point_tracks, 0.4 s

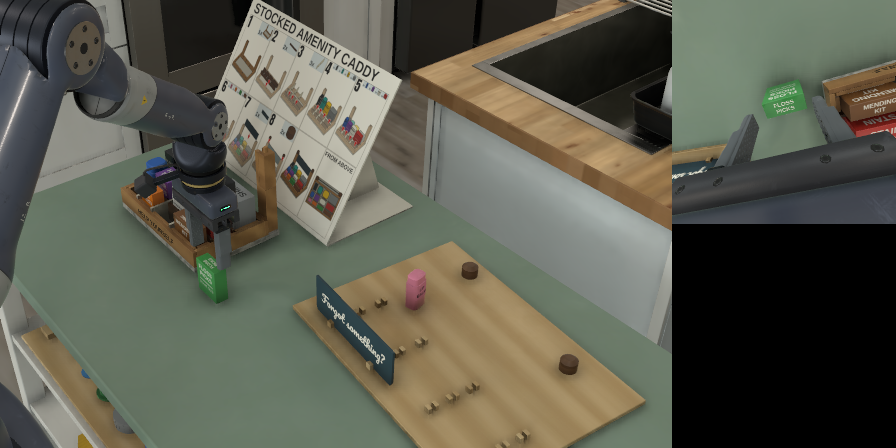R -191 38 1442, 0 81 59, -62 -46 63, 65. Base. Camera 963, 0 -81 -59
0: (202.3, 181.8, 1.371)
1: (224.3, 261.4, 1.415)
2: (194.1, 234.8, 1.469)
base: (0.000, 0.000, 0.000)

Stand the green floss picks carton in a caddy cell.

0: (202.8, 194.6, 1.385)
1: (224.4, 273.1, 1.429)
2: (194.6, 246.2, 1.482)
